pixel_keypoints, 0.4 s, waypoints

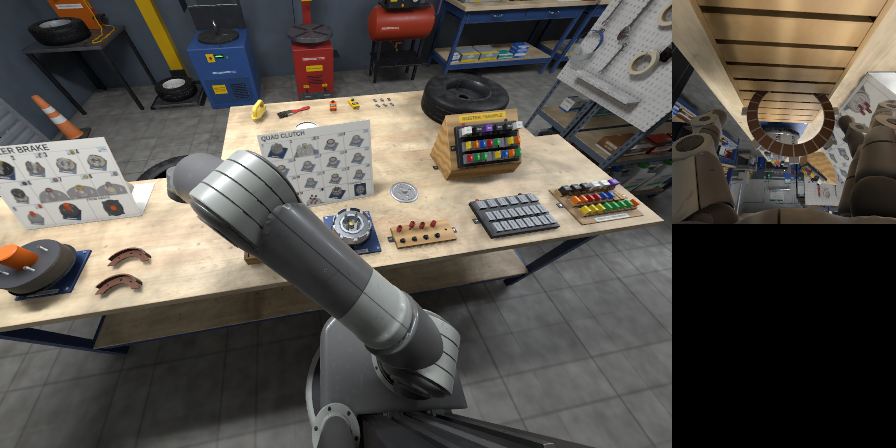R -218 10 781, 56 40 73, -16 -81 57, 150, tips 0 -88 176, 30 119 162, 0 85 178, -30 125 157. Camera 745, 0 -58 -82

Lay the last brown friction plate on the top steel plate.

R407484519437536522436479513t500500500i500506494m500500500
